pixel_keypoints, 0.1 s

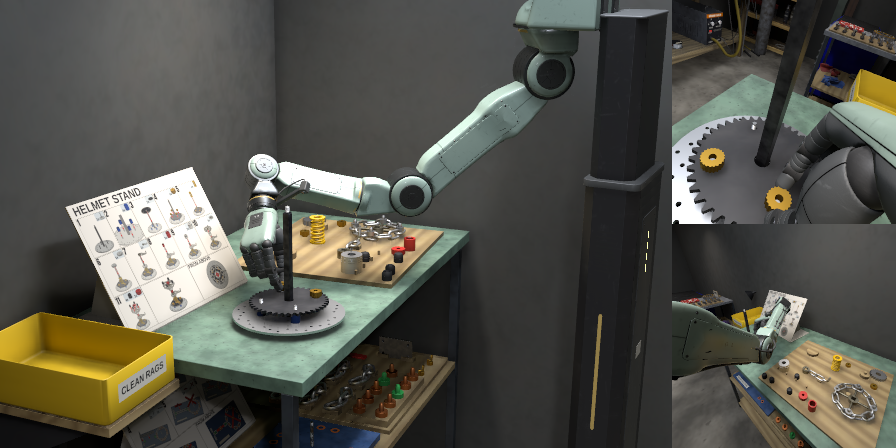R -120 125 2121, 31 94 12, -32 23 -92, 8, tips 17 37 149, 21 76 150, 8 52 85, -13 48 75. Camera 763, 0 -96 -27

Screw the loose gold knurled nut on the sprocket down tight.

R430506505448583498442587503t504512496i502490497m500500497r500500497
